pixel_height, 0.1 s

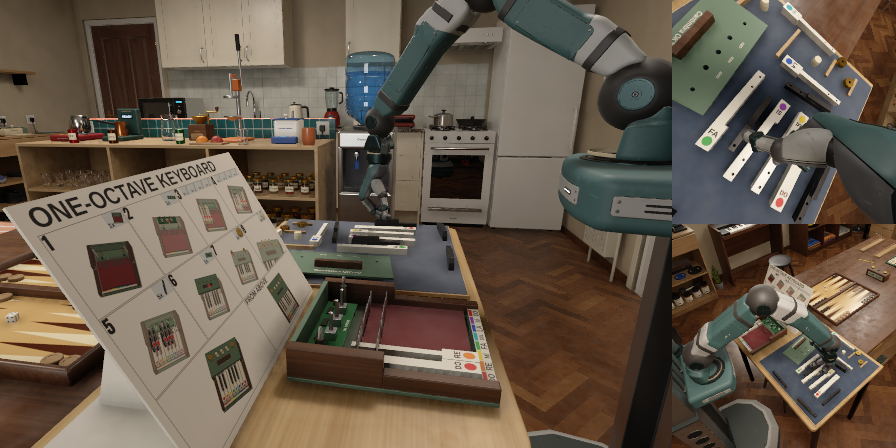R 135 269 1005, 58 80 -18, -76 60 23, 0, tips 74 41 110, 21 49 121, 5 40 64. Base. Camera 341, 0 28 96, 100 1 0

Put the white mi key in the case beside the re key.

R388215066500500500500t500500500i500500500m500500500 B500500500
